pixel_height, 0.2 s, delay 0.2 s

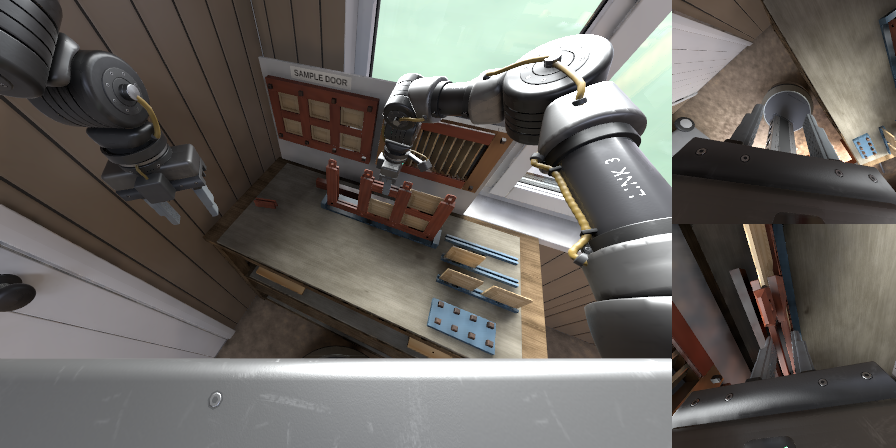R 165 515 512, 0 100 1, -41 1 -91, 21. L -260 320 255, 0 100 0, 96 -1 29, 56. Base. Head 0 54. Camera 708, 0 81 58, 100 0 0

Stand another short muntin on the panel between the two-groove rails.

R384197144500500500479 L192212388 E500500
